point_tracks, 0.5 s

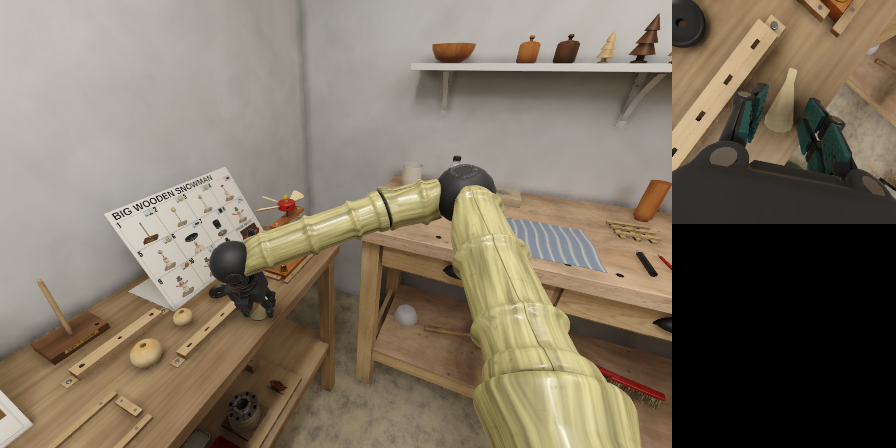R -203 217 786, 3 60 80, 100 2 -6, 50. Base. Head -31 28. Camera 1413, 0 -88 -48
0: (245.9, 285.1, 0.691)
1: (245.1, 304.5, 0.788)
2: (271.3, 305.6, 0.785)
base: (0.000, 0.000, 0.000)
head: (-0.537, 0.496)

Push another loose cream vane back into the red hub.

0: (245.9, 285.9, 0.692)
1: (244.9, 305.1, 0.789)
2: (271.1, 306.2, 0.785)
head: (-0.535, 0.497)
